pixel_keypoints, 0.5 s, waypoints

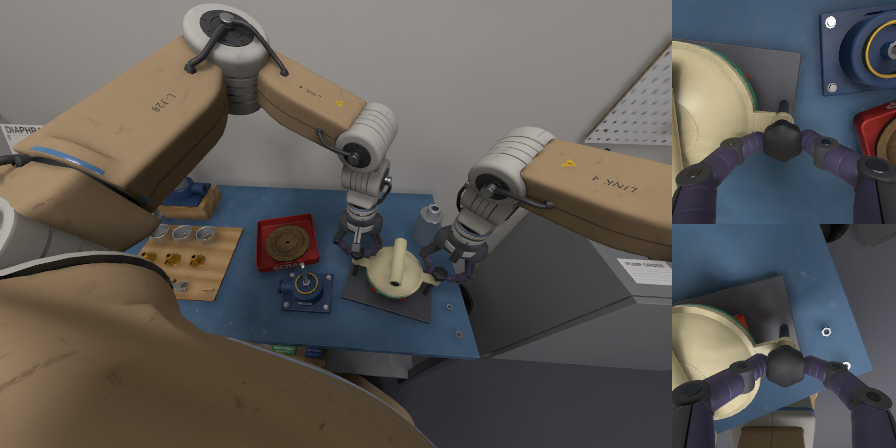R 240 111 529, 1 64 77, 83 42 -36, 25, tips 0 -20 145, 0 22 146. L 52 68 565, 1 65 76, -99 -11 10, 25, tips 0 20 145, 0 -22 146. Base. Head 32 50. Camera 605, 0 -64 -77

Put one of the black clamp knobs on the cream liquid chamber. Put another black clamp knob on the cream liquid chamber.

R625525502602561504604580498t500535479i500448463 L525493503519533515523547489t500463478i500552462 B500500500
